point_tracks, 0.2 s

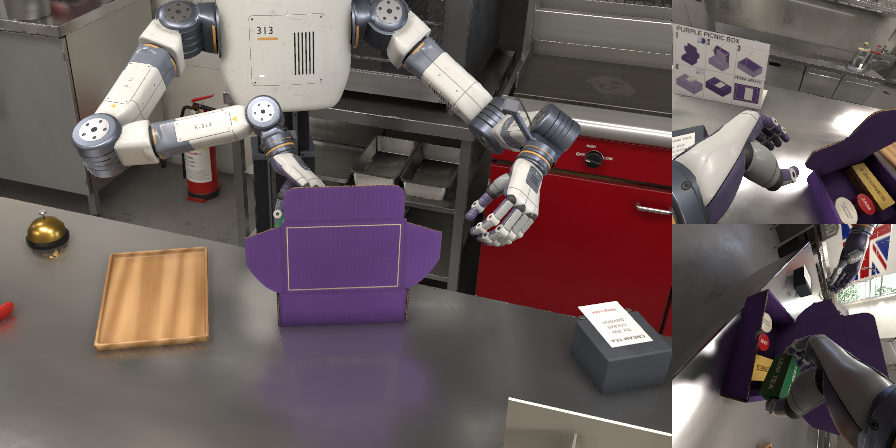R -72 5 1523, -19 98 5, 93 20 -31, 65, tips 15 7 124, 21 87 125, 4 87 125, -13 87 121, -28 83 109. L 243 -2 1379, -72 62 31, -7 -52 85, 40, tips 15 -19 124, 21 -74 125, 3 -74 125, -12 -75 122, -27 -77 110. Camera 921, 1 -86 -52
0: (309.4, 164.2, 1.517)
1: (277.3, 221.5, 1.536)
2: (317.7, 230.3, 1.510)
3: (0.015, 0.007, 0.124)
4: (0.021, 0.087, 0.125)
5: (0.004, 0.087, 0.125)
6: (-0.013, 0.087, 0.121)
7: (-0.028, 0.083, 0.109)
10: (530.5, 177.7, 1.341)
11: (471.5, 212.9, 1.405)
12: (479.2, 230.8, 1.353)
13: (0.015, -0.019, 0.124)
14: (0.021, -0.074, 0.125)
15: (0.003, -0.074, 0.125)
16: (-0.012, -0.075, 0.122)
17: (-0.027, -0.077, 0.110)

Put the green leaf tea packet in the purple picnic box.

0: (327.4, 168.2, 1.505)
1: (302.8, 229.1, 1.515)
2: (338.5, 233.3, 1.502)
3: (0.015, 0.025, 0.123)
4: (0.021, 0.077, 0.125)
5: (0.004, 0.082, 0.125)
6: (-0.013, 0.083, 0.121)
7: (-0.028, 0.082, 0.109)
10: (530.4, 177.6, 1.341)
11: (471.4, 212.8, 1.405)
12: (479.1, 230.7, 1.353)
